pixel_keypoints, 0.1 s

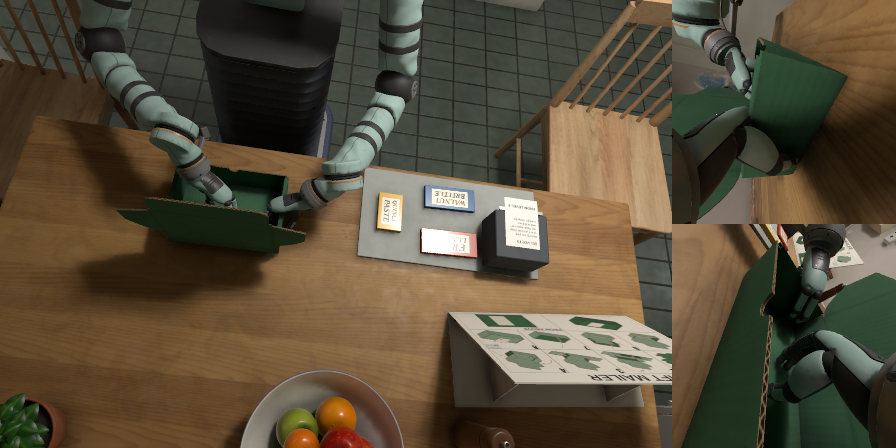R -251 -28 1006, -19 54 82, 82 55 -17, 32, tips 14 16 105, 18 61 105, 4 61 105. L -126 13 1004, -25 74 62, 96 13 23, 9, tips 11 -27 104, 17 -48 103, 3 -50 104. Base. Camera 977, 12 -34 -93

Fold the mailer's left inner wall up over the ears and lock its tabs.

R383429503374469504395491502t504498500i500500500 L453443504446510502437507504t505470486i500514494m501507497 B500500500
